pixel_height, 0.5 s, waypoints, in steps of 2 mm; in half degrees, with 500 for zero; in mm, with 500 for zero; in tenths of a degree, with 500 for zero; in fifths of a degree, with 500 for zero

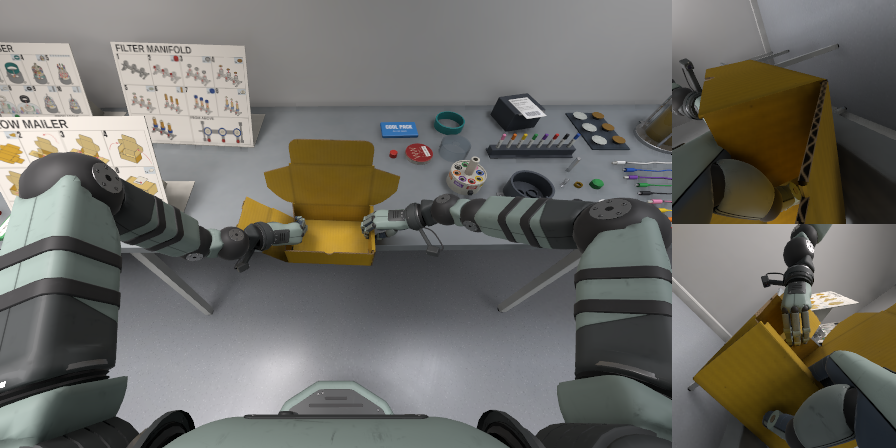R 95 633 397, -35 94 4, -93 -35 14, 5, tips 12 34 103, 14 51 104, 4 53 103, -10 55 101. L -107 625 425, 9 58 81, -99 -5 14, 0, tips 13 -34 105, 18 -44 105, 3 -43 104, -11 -39 102. Base. Head 0 55. Camera 1465, 0 82 57, 100 0 0

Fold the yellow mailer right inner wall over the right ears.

R371235417502500507496t506532480i503482492m500495497r500495498 L295226419500500500500t501464479i497528482m501505497r502506496 B500500500 E500500
